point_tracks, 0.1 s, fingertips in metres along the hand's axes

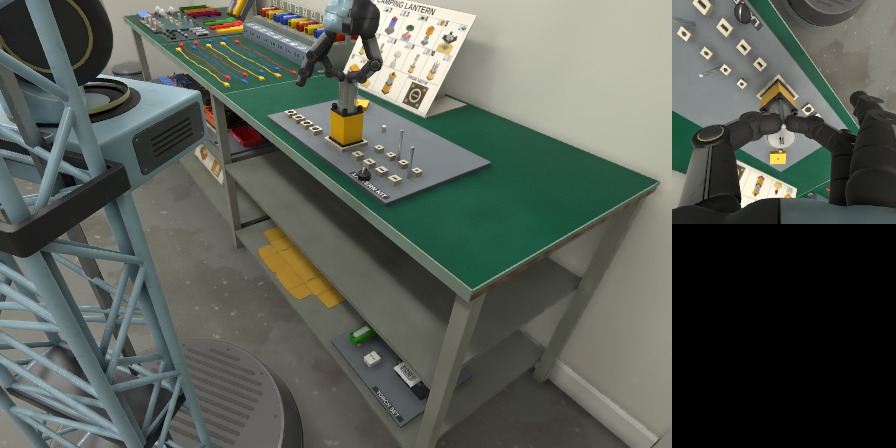R 21 -325 950, -10 78 62, -98 -20 9, 1, tips 0 -14 157, 30 94 176, 0 10 159, -30 95 176. Camera 1288, 2 -80 -60
0: (350.5, 22.5, 0.875)
1: (348.7, 80.2, 0.949)
2: (339.4, 78.6, 0.951)
3 thumb: (0.000, -0.014, 0.157)
4 index: (0.030, 0.094, 0.176)
5 middle: (0.000, 0.010, 0.159)
6 ring: (-0.030, 0.095, 0.176)

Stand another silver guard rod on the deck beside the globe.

0: (350.4, 23.9, 0.877)
1: (348.4, 81.3, 0.950)
2: (339.7, 79.9, 0.952)
3 thumb: (0.000, -0.009, 0.154)
4 index: (0.030, 0.094, 0.177)
5 middle: (0.000, 0.001, 0.154)
